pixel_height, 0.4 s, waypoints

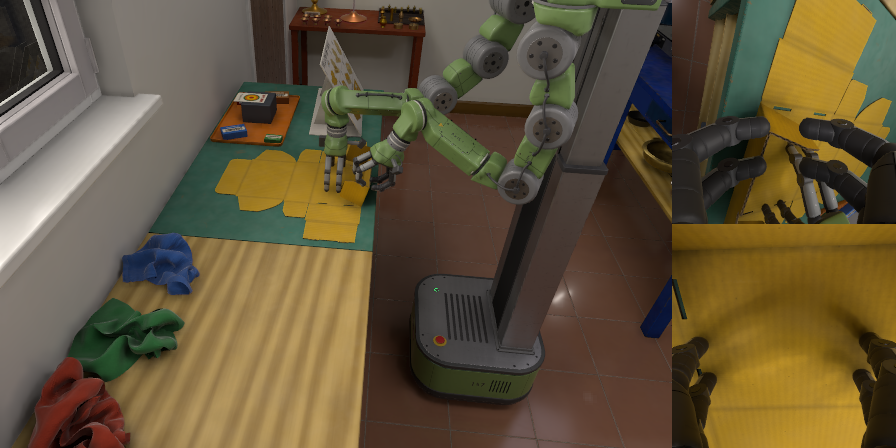R 15 862 1340, -1 100 0, -11 0 -99, 126, tips 18 -73 146, 18 73 147, -18 73 147, -18 -73 147. L 101 793 1189, -49 87 2, -85 -48 -21, 21, tips 18 19 131, 18 -19 131, -18 -22 131, -18 21 131. Base. Camera 877, 1 62 78, 100 -2 0

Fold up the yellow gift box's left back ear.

R335177003501500500489t500504502i500495502m500498500r500503502 L340178114524478461511t500507500i500493500m500497500r500504501 B500500500
